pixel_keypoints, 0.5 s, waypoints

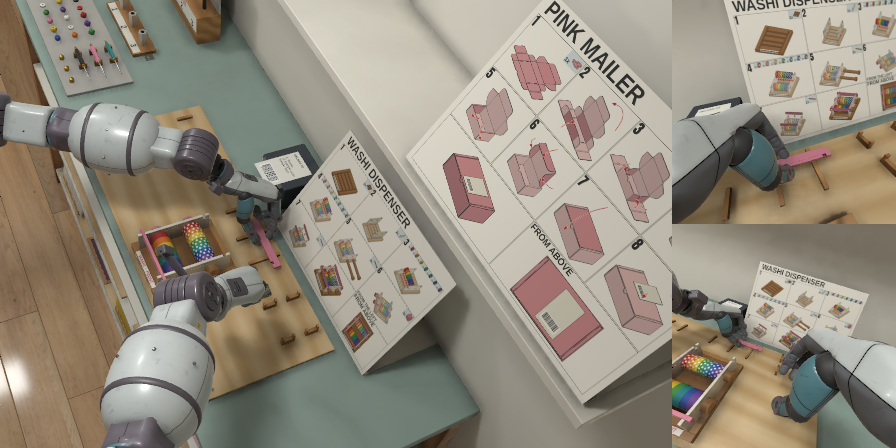R -205 143 1421, -29 34 89, 87 -29 39, 40, tips 21 28 153, 30 88 154, 6 88 154. L -164 22 1679, 6 86 51, -88 29 -39, 3, tips 22 -40 153, 24 -72 155, 9 -54 86. Base. Camera 1388, 16 -60 -79

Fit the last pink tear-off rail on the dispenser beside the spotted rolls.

R403585500377619499408602501t500500500i500500500m500500500 L413427472420498478426494476t501491498i501508498m500500494 B500500500
